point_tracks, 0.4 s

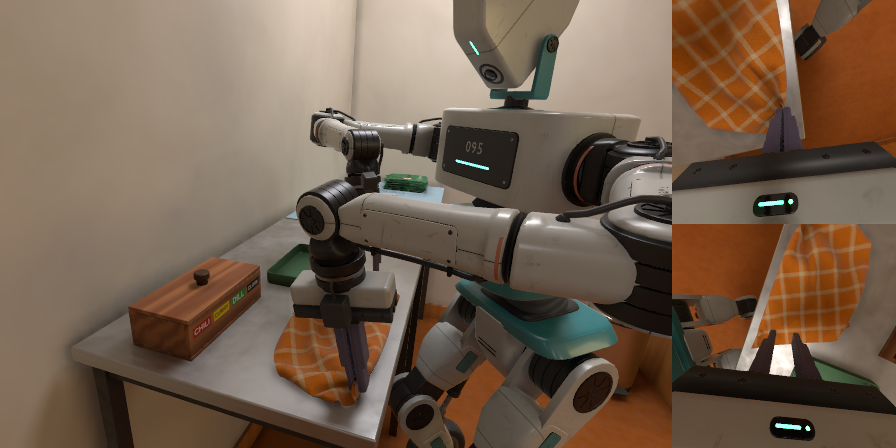R 59 107 725, 4 99 13, -100 3 9, 30. L 32 222 520, 16 92 35, 94 -3 -34, 2. Base. Camera 396, 4 -95 -31
0: (362.8, 217.2, 0.709)
1: (377.3, 276.8, 0.723)
2: (352.1, 277.2, 0.728)
10: (345.3, 307.7, 0.478)
11: (365.1, 379.3, 0.517)
12: (350.1, 377.5, 0.524)
base: (0.000, 0.000, 0.000)

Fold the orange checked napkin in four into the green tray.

0: (342.8, 217.4, 0.703)
1: (354.9, 277.8, 0.719)
2: (329.7, 278.4, 0.713)
10: (345.4, 307.8, 0.478)
11: (365.9, 379.4, 0.516)
12: (349.5, 377.5, 0.524)
